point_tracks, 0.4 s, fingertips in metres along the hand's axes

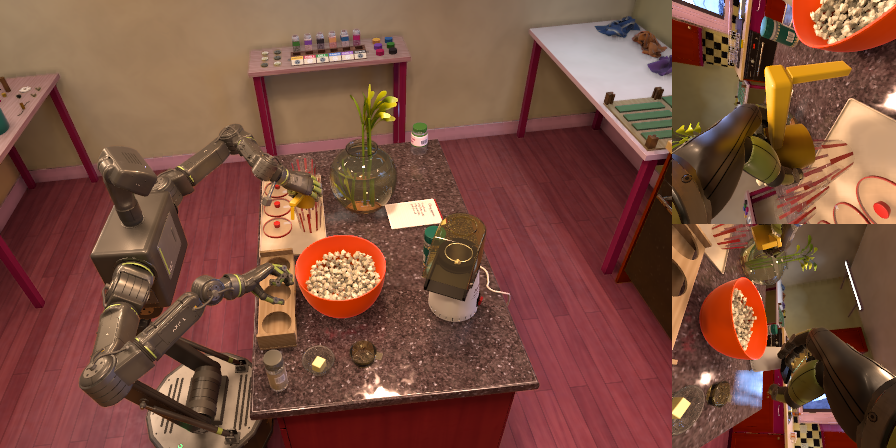R -141 182 1420, 76 52 39, 30 -81 50, 42, tips 15 19 124, 24 75 125, 6 76 125, -10 40 66, -21 39 59. L -109 -96 1832, 7 28 96, -99 -11 11, 68, tips 16 -7 125, 21 -89 126, 4 -90 126, -13 -91 121, -28 -85 109. Base. Camera 2267, -7 -74 -66
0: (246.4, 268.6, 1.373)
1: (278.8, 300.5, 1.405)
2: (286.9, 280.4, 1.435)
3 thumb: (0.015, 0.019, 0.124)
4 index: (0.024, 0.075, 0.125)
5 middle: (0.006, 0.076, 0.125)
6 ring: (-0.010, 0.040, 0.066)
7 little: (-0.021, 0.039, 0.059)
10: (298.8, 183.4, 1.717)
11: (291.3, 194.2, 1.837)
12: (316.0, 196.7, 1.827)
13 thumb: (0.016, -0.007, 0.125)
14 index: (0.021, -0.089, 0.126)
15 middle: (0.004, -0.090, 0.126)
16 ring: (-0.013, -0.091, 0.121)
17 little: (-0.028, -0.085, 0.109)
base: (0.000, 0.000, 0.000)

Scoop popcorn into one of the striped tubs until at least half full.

0: (246.2, 268.5, 1.373)
1: (278.6, 300.5, 1.405)
2: (286.8, 280.3, 1.436)
3 thumb: (0.015, 0.018, 0.124)
7 little: (-0.021, 0.039, 0.060)
10: (288.4, 167.6, 1.792)
11: (283.6, 180.1, 1.909)
12: (303.2, 182.3, 1.902)
13 thumb: (0.017, -0.038, 0.121)
14 index: (0.021, -0.072, 0.125)
15 middle: (0.004, -0.080, 0.125)
16 ring: (-0.012, -0.086, 0.122)
